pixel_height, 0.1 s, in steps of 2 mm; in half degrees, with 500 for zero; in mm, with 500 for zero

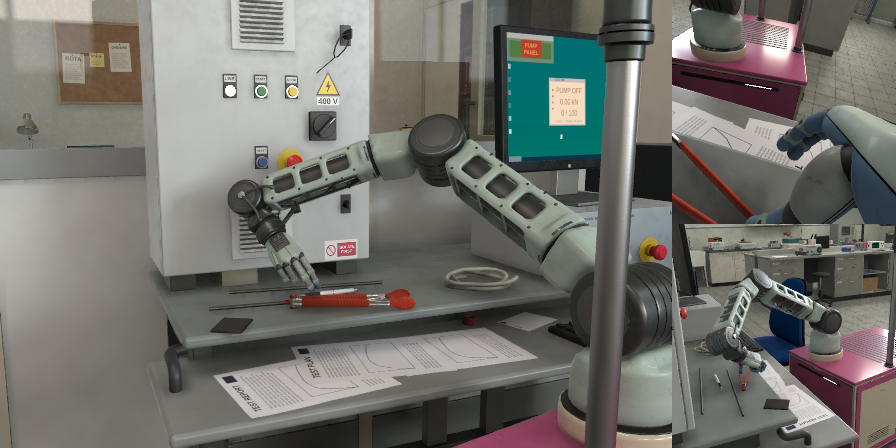R -57 322 1284, 47 87 14, 28 1 -96, 60, tips 13 3 104, 20 75 105, 5 75 105, -8 34 55, -18 33 50. Camera 1099, 0 16 99, 100 0 0

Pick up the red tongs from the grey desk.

R314279388501504500501t500500500i500500500m500500500r500500500l500500499
